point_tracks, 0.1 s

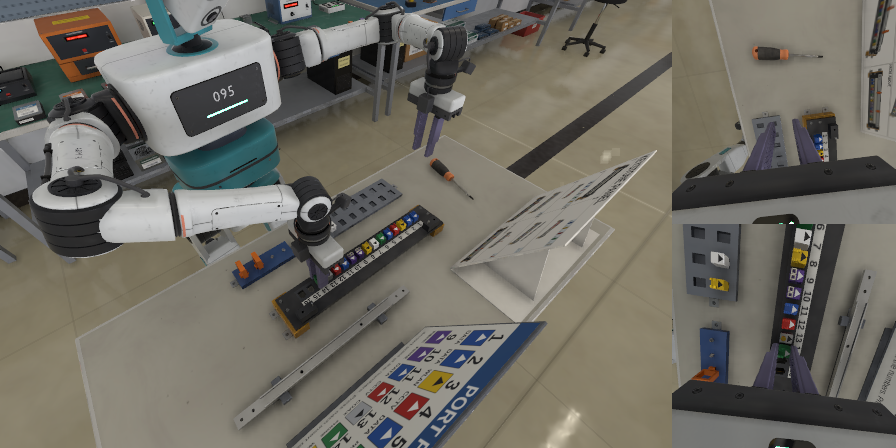R -40 126 703, 2 65 76, 62 59 -52, 21. L 239 -209 824, 2 65 76, 61 59 -52, 32. Base. Camera 679, -1 -65 -76
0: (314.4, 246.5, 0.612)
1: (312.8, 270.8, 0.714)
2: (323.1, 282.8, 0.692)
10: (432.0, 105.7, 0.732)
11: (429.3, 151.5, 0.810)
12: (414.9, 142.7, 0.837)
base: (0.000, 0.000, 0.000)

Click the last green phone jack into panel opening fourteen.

0: (314.9, 250.5, 0.623)
1: (315.8, 276.8, 0.719)
2: (320.7, 282.6, 0.709)
10: (432.2, 106.0, 0.732)
11: (429.5, 151.7, 0.810)
12: (415.0, 143.0, 0.837)
